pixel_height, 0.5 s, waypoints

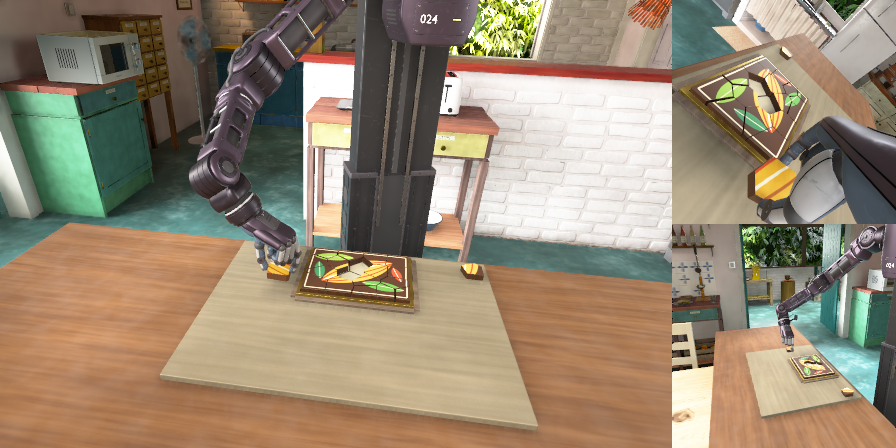R -89 429 619, 0 100 0, 99 0 -11, 25, tips 13 14 104, 13 64 105, 5 38 54, -8 35 48, -18 34 44. Base. Camera 497, 2 48 88, 100 -4 0

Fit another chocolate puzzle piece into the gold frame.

R308261069500425500485t500508499i500492499m500500500r500499501l500500501 B500500500
